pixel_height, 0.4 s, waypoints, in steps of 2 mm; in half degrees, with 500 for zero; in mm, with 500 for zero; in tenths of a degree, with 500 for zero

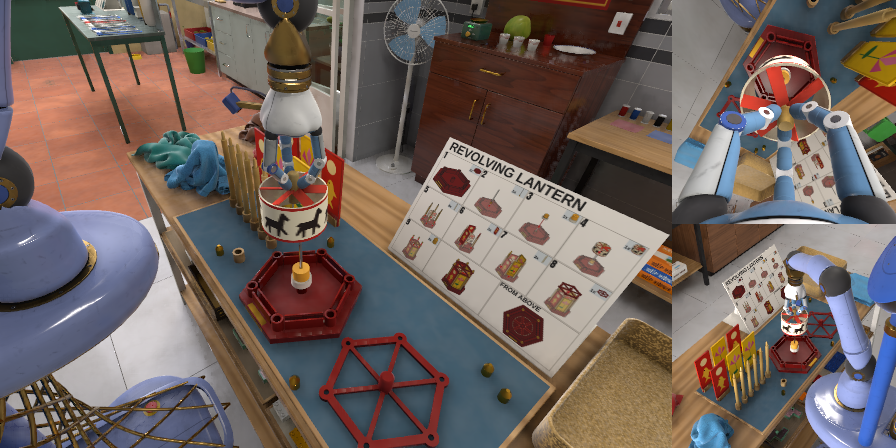R -61 304 504, -2 100 0, 66 1 75, 12, tips 0 -12 146, 13 8 146, -13 8 146. Base. Camera 1396, 2 62 79, 100 -4 0

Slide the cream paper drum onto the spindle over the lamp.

R296180545500500499488t500516492i481488488m519488488 B500500500
